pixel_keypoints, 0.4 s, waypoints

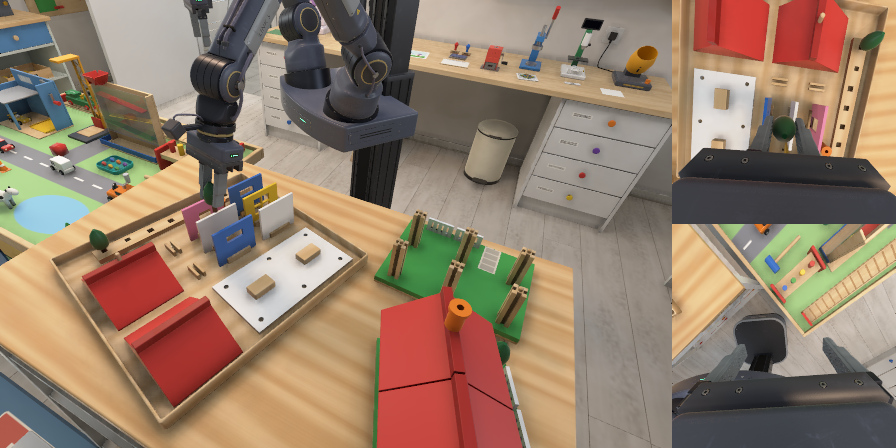R -412 -573 1105, -4 76 65, -49 -58 65, 110. L -246 -54 714, -21 86 46, -77 -44 46, 30. Base. Camera 1345, 4 -76 -65

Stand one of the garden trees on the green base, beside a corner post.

R357153500371229500361213500 L461372488448458479456464499 B500500500
